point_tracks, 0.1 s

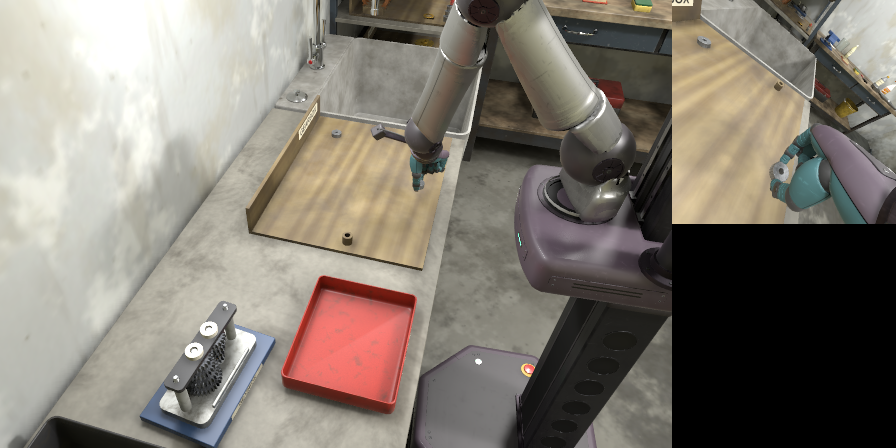R 197 -101 1253, -1 73 68, 36 -63 69, 11, tips 15 29 124, 15 66 125, 6 44 65, -10 41 57, -21 40 52. Base. Camera 1697, 1 -73 -68
0: (424.3, 138.1, 1.171)
1: (416.1, 184.4, 1.242)
2: (419.5, 176.8, 1.263)
3: (0.015, 0.029, 0.124)
4: (0.015, 0.066, 0.125)
5: (0.006, 0.044, 0.065)
6: (-0.010, 0.041, 0.057)
7: (-0.021, 0.040, 0.052)
base: (0.000, 0.000, 0.000)

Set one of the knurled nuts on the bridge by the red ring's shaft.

0: (424.1, 138.1, 1.170)
1: (416.5, 183.0, 1.245)
2: (418.6, 178.1, 1.259)
3: (0.016, 0.038, 0.122)
4: (0.017, 0.056, 0.122)
5: (0.006, 0.044, 0.063)
